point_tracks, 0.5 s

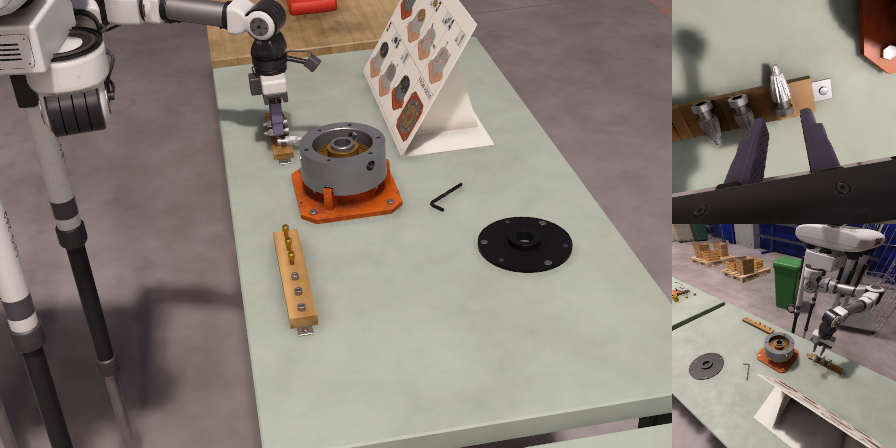R -119 -201 1986, 7 83 55, 16 53 -83, 31. Base. Camera 976, -6 -83 -55
0: (270.1, 69.1, 1.920)
1: (274.7, 118.1, 2.007)
2: (277.6, 129.4, 1.965)
base: (0.000, 0.000, 0.000)

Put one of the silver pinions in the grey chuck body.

0: (269.9, 77.9, 1.928)
1: (274.7, 126.3, 2.015)
2: (277.4, 137.8, 1.973)
